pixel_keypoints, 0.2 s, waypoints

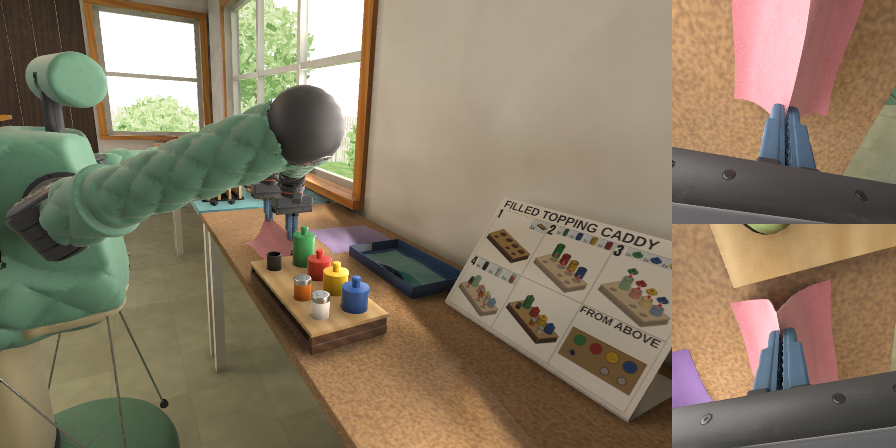R -132 34 1127, -5 96 28, -88 10 -47, 2. L -227 -21 1293, -5 96 29, -88 10 -46, 2. Base. Camera 1235, 5 -96 -29

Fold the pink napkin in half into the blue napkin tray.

R458441496460500494456501498 L435423497433477498437476495 B500500500
